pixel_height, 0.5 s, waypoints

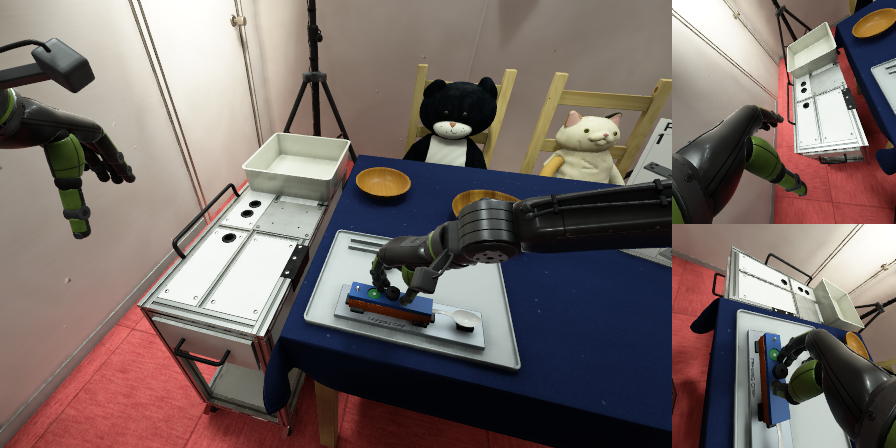R 104 442 350, 0 100 -1, -69 1 72, 30, tips 16 25 124, 24 70 126, 6 70 125, -10 41 64, -21 40 58. L -293 222 322, 0 100 0, 12 0 -99, 96, tips 15 12 123, 21 -106 124, 4 -106 125, -13 -107 122, -28 -104 102. Base. Camera 517, 0 63 77, 100 0 0

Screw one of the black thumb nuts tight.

R393289076501435500500t500500500i500500500m500499500r500500502l500500501 L104197295 B500500500
